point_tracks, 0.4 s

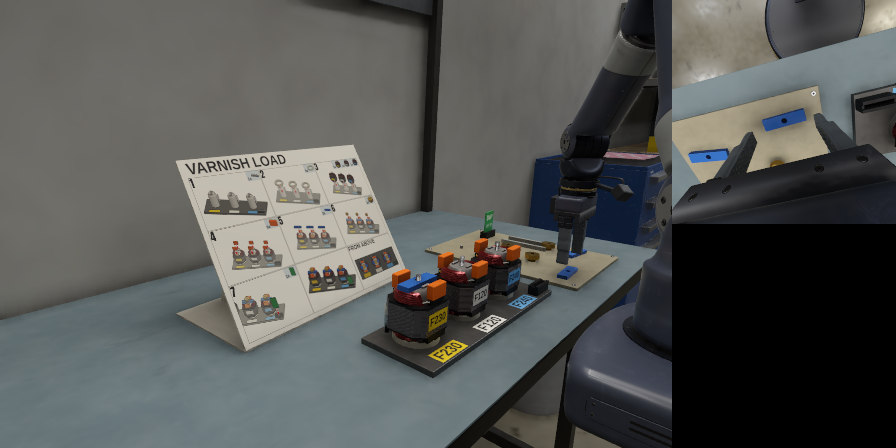R 479 58 923, 0 97 24, -68 17 -71, 84. Base. Camera 331, 0 -97 -25
0: (576.7, 193.7, 0.894)
1: (576.9, 246.2, 0.959)
2: (560.9, 257.4, 0.886)
base: (0.000, 0.000, 0.000)

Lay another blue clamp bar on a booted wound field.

0: (575.5, 201.2, 0.897)
1: (575.8, 253.1, 0.962)
2: (559.7, 264.8, 0.888)
